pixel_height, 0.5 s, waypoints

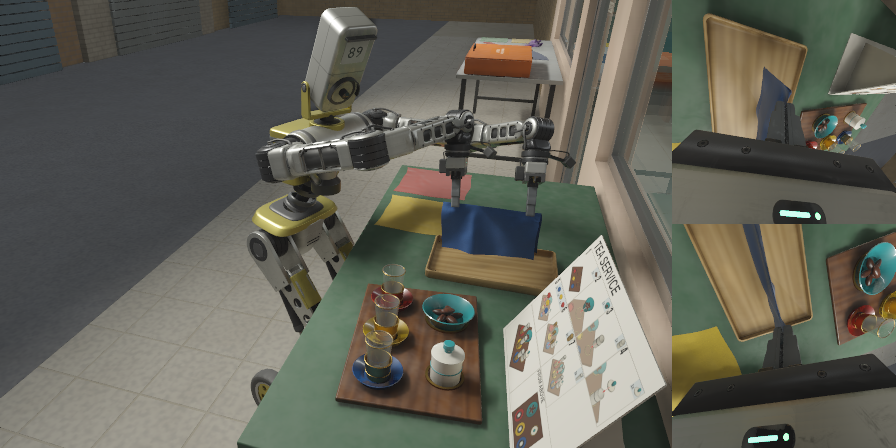R 317 579 1266, 0 96 -29, -30 -27 -91, 2. L 496 580 1211, -8 90 -42, -28 -42 -86, 2. Base. Camera 755, 0 45 89, 100 0 0

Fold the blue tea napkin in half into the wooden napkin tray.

R454201177500499500499 L529210177499499500498 B500500500
